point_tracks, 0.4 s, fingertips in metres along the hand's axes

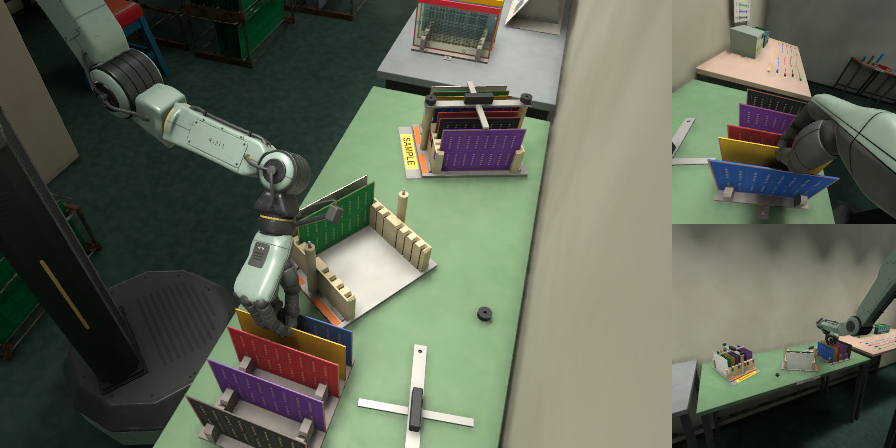R -84 175 863, 25 81 52, -58 56 -59, 0, tips 19 49 146, 23 62 148, 8 54 77, -13 50 68. Base. Camera 901, -1 -68 -73
0: (263.5, 271.6, 0.800)
1: (289.9, 321.0, 0.869)
2: (282.5, 328.9, 0.857)
3 thumb: (0.019, 0.049, 0.146)
4 index: (0.023, 0.062, 0.148)
5 middle: (0.008, 0.054, 0.077)
6 ring: (-0.013, 0.050, 0.068)
base: (0.000, 0.000, 0.000)

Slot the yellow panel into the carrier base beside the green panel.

0: (257.5, 239.5, 0.742)
1: (286.3, 295.1, 0.811)
2: (278.3, 303.2, 0.799)
3 thumb: (0.025, 0.081, 0.130)
4 index: (0.030, 0.032, 0.130)
5 middle: (0.008, 0.054, 0.076)
6 ring: (-0.013, 0.051, 0.067)
